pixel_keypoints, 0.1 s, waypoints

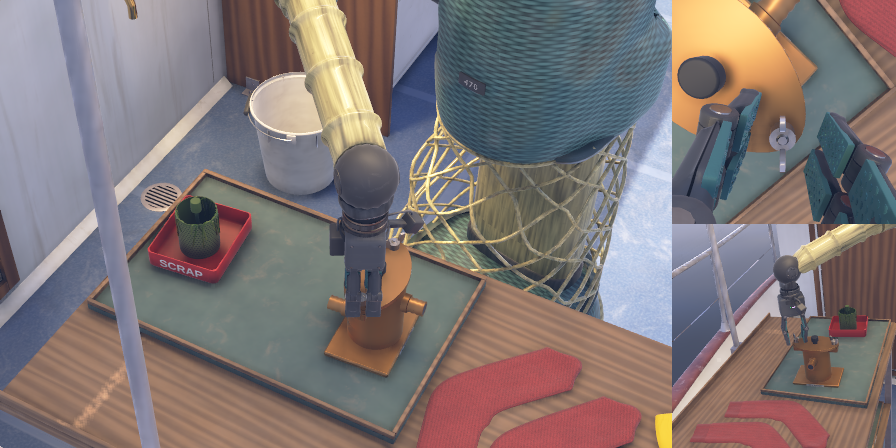R 39 101 1651, -1 71 70, 2 70 -71, 45. Camera 2259, 1 -70 -71

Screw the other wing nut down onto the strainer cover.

R526515500508585495543615506
